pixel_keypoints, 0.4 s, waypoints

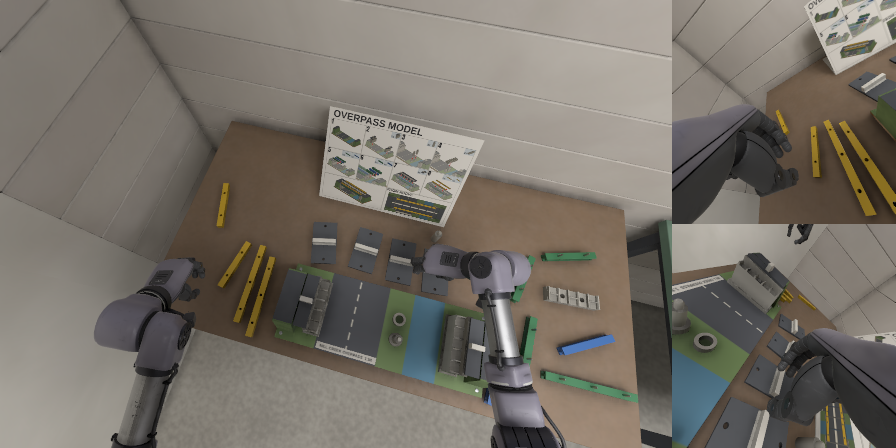R 251 130 832, 1 28 96, -95 -29 10, 41, tips 15 19 124, 23 75 125, 5 75 125, -11 40 66, -27 38 59. L -329 140 728, 0 36 93, 0 93 -36, 24, tips 15 -27 124, 22 -66 125, 5 -66 125, -11 -40 66, -27 -38 59. Base. Head 0 69. Camera 935, 0 -36 -93

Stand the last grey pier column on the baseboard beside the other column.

R623477594617513572598490584t500500501i500500500m500500500r500500499l500500500 L336570500359602498362571502t500501500i500500500m500500500r500500499l500499500 B500500500 E499500
